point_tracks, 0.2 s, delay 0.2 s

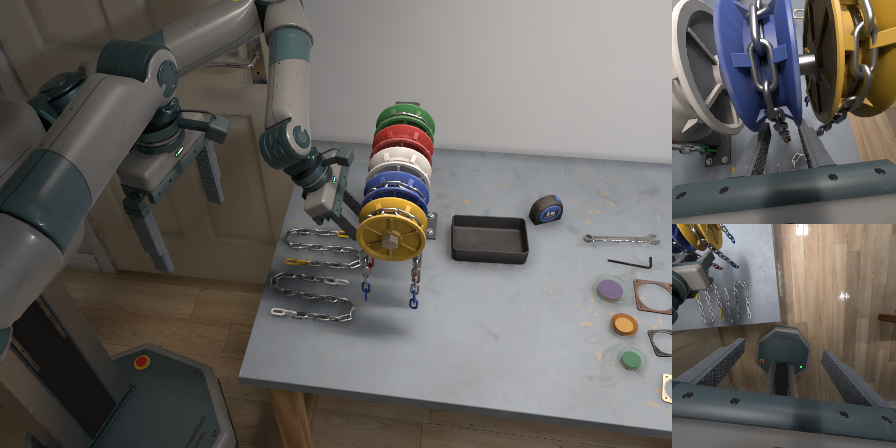R -209 5 869, 5 67 74, -38 70 -60, 128. L 68 20 1168, 60 60 53, -15 74 -65, 44. Base. Camera 1869, -5 -67 -74
0: (168.2, 164.9, 0.780)
1: (215.2, 192.4, 0.914)
2: (160.4, 265.0, 0.824)
10: (333.1, 194.4, 1.104)
11: (368.5, 245.9, 1.147)
12: (372.4, 220.9, 1.189)
base: (0.000, 0.000, 0.000)

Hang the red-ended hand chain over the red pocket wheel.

0: (167.9, 165.2, 0.780)
1: (215.1, 192.6, 0.914)
2: (160.2, 265.3, 0.824)
10: (333.5, 195.0, 1.105)
11: (369.6, 246.3, 1.147)
12: (373.5, 221.2, 1.189)
